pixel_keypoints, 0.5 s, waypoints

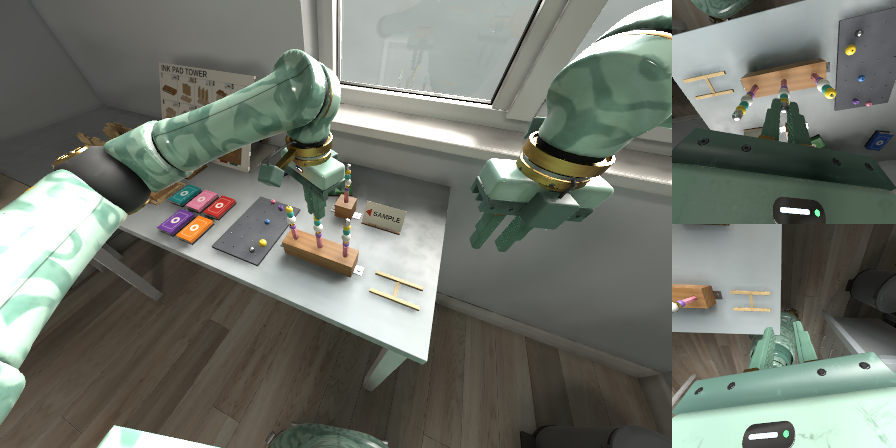R 230 24 333, -1 67 74, 99 11 -9, 26. L -39 -28 442, 1 66 75, -68 -55 49, 11. Base. Camera 476, 0 -67 -74

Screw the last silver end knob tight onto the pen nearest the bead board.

R709422500 L474397498472469507488488490 B500500500
